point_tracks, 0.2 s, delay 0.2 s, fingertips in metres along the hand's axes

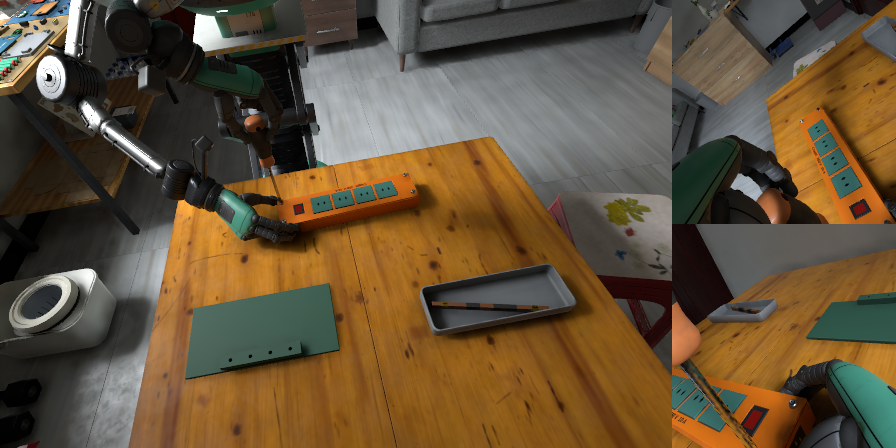R -105 -18 725, 81 4 58, 40 69 -61, 68, tips 15 7 125, 23 92 125, 6 90 125, -10 43 56, -22 42 51. L -134 -154 590, 12 59 80, -95 29 -7, 24, tips 15 -28 124, 23 -65 125, 6 -67 126, -10 -43 56, -21 -38 54. Base. Camera 1237, -10 -64 -77
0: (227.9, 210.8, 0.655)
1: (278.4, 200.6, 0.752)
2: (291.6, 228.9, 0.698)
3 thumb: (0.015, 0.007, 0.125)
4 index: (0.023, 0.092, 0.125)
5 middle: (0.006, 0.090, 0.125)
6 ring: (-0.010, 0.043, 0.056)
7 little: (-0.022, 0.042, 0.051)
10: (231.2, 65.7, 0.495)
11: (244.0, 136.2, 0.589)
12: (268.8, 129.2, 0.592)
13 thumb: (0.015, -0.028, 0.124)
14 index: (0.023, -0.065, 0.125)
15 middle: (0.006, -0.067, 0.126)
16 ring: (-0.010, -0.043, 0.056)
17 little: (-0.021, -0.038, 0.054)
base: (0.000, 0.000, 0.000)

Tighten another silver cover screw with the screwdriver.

0: (228.0, 211.0, 0.655)
1: (279.4, 202.8, 0.747)
2: (290.6, 226.4, 0.702)
3 thumb: (0.017, 0.036, 0.121)
4 index: (0.023, 0.076, 0.125)
5 middle: (0.006, 0.075, 0.123)
7 little: (-0.021, 0.042, 0.051)
10: (229.8, 61.9, 0.491)
11: (247.2, 132.3, 0.586)
12: (263.6, 127.6, 0.588)
13 thumb: (0.017, -0.054, 0.115)
14 index: (0.022, -0.054, 0.121)
15 middle: (0.006, -0.052, 0.120)
16 ring: (-0.011, -0.043, 0.055)
17 little: (-0.020, -0.038, 0.054)
